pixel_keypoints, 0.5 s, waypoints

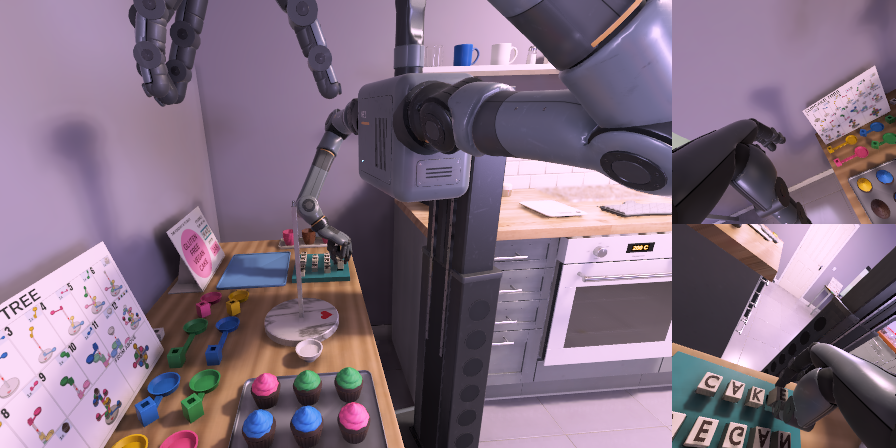R 14 128 1191, 4 95 31, 96 6 -28, 5, tips 16 32 123, 25 62 124, 6 45 63, -14 43 57. L -64 -108 261, 3 95 31, 97 -10 21, 96, tips 17 13 122, 29 -106 123, 6 -107 125, -18 -107 121. Base. Camera 549, -3 -95 -31

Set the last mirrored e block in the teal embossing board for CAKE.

R501507501500555500505555502t504511497i499490497m500500500r500500500 L396081499 B500500500
